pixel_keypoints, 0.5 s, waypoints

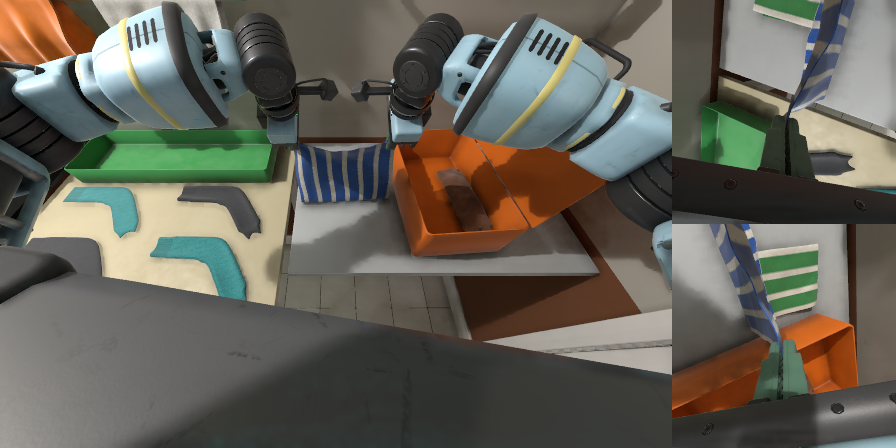R 125 -184 507, 1 19 98, -2 -98 19, 2. L -94 -181 502, 0 18 98, 2 98 -18, 2. Base. Head 9 57. Camera 1308, 0 -54 -84

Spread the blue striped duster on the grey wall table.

R569379532553427524552419522 L447383533458430525458421523 E500500
